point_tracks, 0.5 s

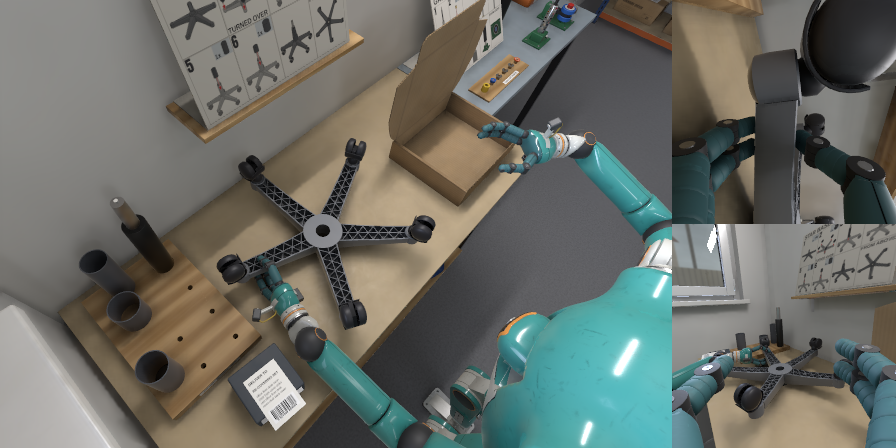R 372 -174 912, -97 10 -22, -19 -85 50, 95, tips 0 -57 146, 12 55 147, -12 55 147. L -182 98 955, -55 -68 48, 17 -65 -74, 28, tips 0 16 145, 12 -29 146, -12 -30 146. Base. Camera 943, 6 -51 -86
0: (538.4, 145.7, 0.938)
1: (504.3, 167.5, 0.883)
2: (484.8, 130.5, 0.940)
3: (0.000, -0.057, 0.146)
4: (0.012, 0.055, 0.147)
5: (-0.012, 0.055, 0.147)
10: (284.5, 301.6, 0.898)
11: (260.9, 257.5, 0.938)
12: (260.3, 268.9, 0.973)
13: (0.000, 0.016, 0.145)
14: (0.012, -0.029, 0.146)
15: (-0.012, -0.030, 0.146)
base: (0.000, 0.000, 0.000)

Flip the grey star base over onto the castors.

0: (538.5, 145.7, 0.938)
1: (504.4, 167.5, 0.883)
2: (484.9, 130.4, 0.940)
10: (286.3, 302.1, 0.852)
11: (261.8, 257.7, 0.898)
12: (258.6, 267.0, 0.919)
13: (0.000, -0.016, 0.125)
14: (0.012, -0.001, 0.137)
15: (-0.012, 0.000, 0.136)
